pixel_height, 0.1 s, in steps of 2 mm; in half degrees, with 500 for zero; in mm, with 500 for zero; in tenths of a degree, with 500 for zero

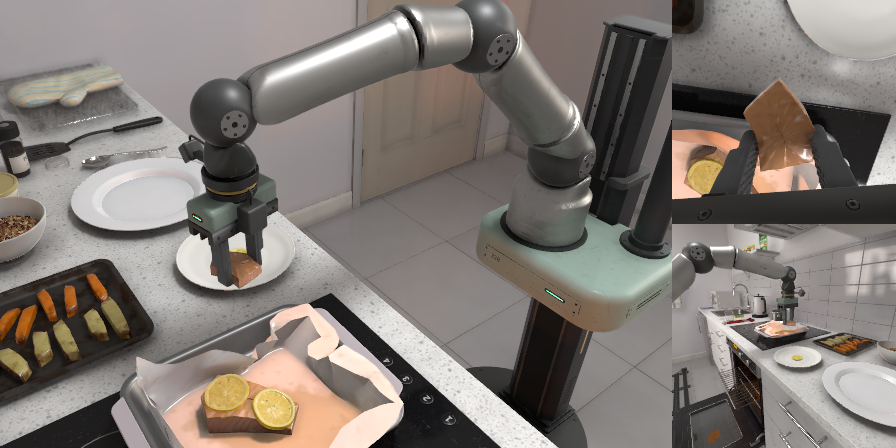R -125 502 644, 0 100 0, 65 0 76, 42. Base. Camera 1538, 1 56 83, 100 -1 0

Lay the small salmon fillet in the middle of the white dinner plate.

R239266518500500500499 B500446499
